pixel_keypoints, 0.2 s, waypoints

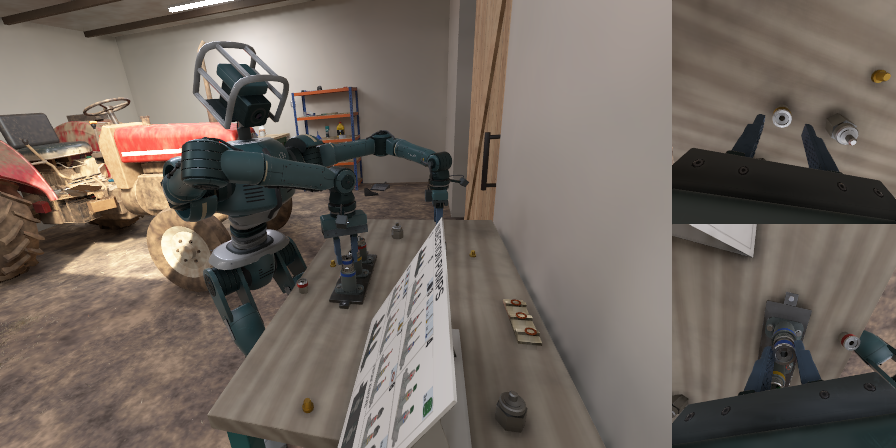R 29 89 851, 9 93 35, -98 15 -14, 29. L 357 -9 1140, 9 93 35, -18 36 -92, 52. Base. Camera 495, -9 -93 -35

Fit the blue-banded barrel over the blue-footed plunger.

R506488503518550502503554503 L601445500 B500500500
